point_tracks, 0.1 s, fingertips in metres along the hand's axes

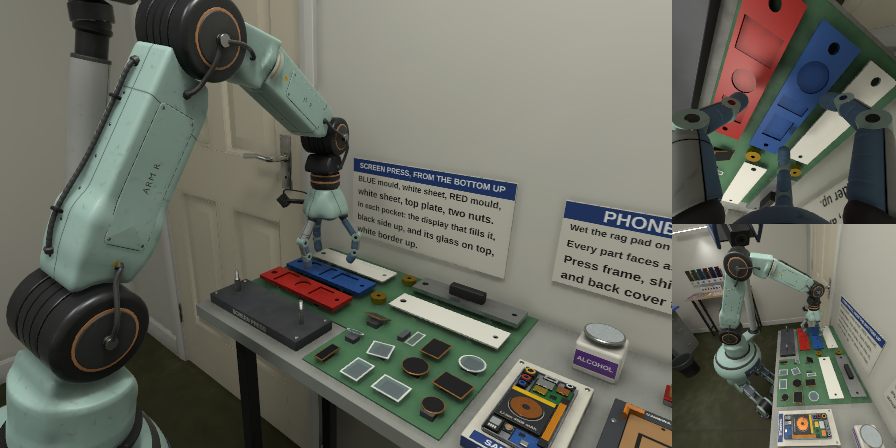R -23 65 919, -1 95 33, 66 -24 71, 90, tips 0 -53 147, 46 26 147, -46 26 147. Base. Camera 422, 0 -94 -33
0: (324.3, 199.5, 0.880)
1: (306.2, 261.5, 0.880)
2: (341.2, 246.5, 0.958)
3 thumb: (0.000, -0.053, 0.147)
4 index: (0.046, 0.026, 0.147)
5 middle: (-0.046, 0.026, 0.147)
base: (0.000, 0.000, 0.000)

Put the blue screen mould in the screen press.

0: (331.9, 197.6, 0.897)
1: (314.5, 258.5, 0.898)
2: (348.3, 243.5, 0.976)
3 thumb: (0.000, -0.053, 0.146)
4 index: (0.046, 0.026, 0.146)
5 middle: (-0.046, 0.026, 0.146)
